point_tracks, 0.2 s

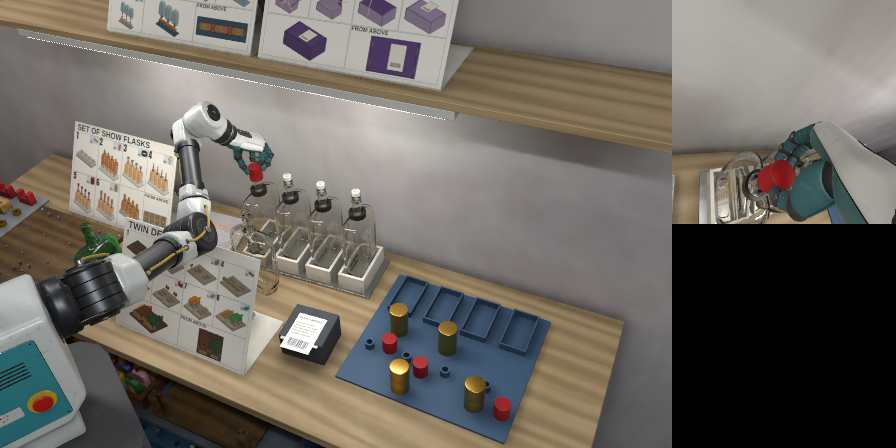R -220 -153 1787, 8 75 65, 90 -34 28, 27, tips 13 26 124, 25 68 125, 6 69 125, -10 43 56, -22 41 51. Base. Camera 1328, -8 -76 -65
0: (245.8, 128.5, 1.709)
1: (245.0, 169.0, 1.780)
2: (261.3, 163.5, 1.793)
3: (0.013, 0.026, 0.124)
4: (0.025, 0.068, 0.125)
5: (0.006, 0.069, 0.125)
6: (-0.010, 0.043, 0.056)
7: (-0.022, 0.041, 0.051)
base: (0.000, 0.000, 0.000)

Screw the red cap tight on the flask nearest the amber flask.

0: (246.1, 129.3, 1.711)
1: (247.6, 168.6, 1.785)
2: (259.0, 165.8, 1.792)
3: (0.023, 0.054, 0.114)
4: (0.022, 0.056, 0.121)
5: (0.006, 0.055, 0.120)
7: (-0.021, 0.041, 0.051)
